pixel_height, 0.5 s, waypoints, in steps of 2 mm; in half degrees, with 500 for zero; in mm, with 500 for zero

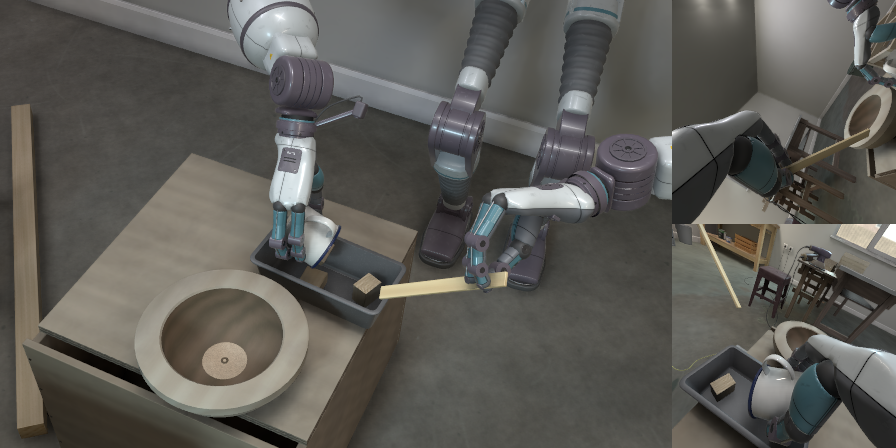R -2 1012 970, 16 99 -4, -34 2 -94, 74, tips 22 10 153, 30 106 154, 6 104 155. L 240 833 730, -44 61 -66, 82 58 -1, 0, tips 23 -48 153, 29 -68 154, 6 -65 153. Camera 1483, 4 71 70, 100 -5 0

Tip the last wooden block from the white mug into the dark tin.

R314236234512506532485t502529497i500481499m500491499 L513261310519491507500t499479492i500513495m500507496
